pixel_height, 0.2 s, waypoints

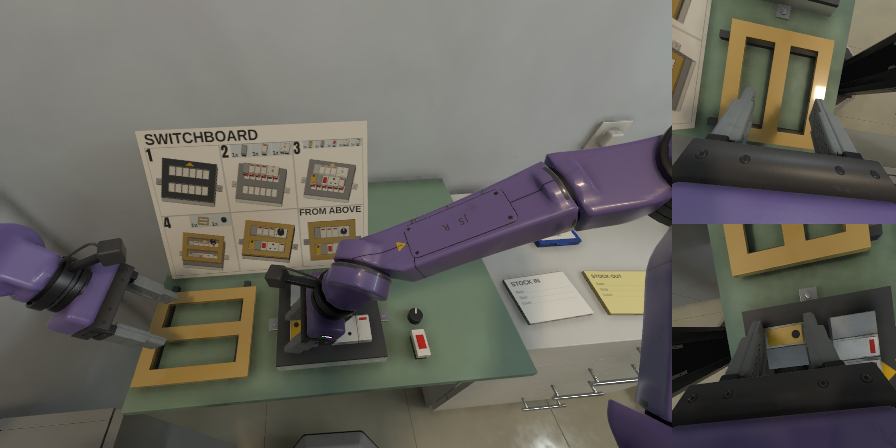R -71 503 192, -50 86 -5, -9 0 100, 44. L -277 446 191, 50 87 5, 9 0 -100, 63. Base. Camera 553, 0 76 66, 100 0 0

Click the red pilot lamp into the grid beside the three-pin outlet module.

R294330050500500500512 L159317107 B500500500
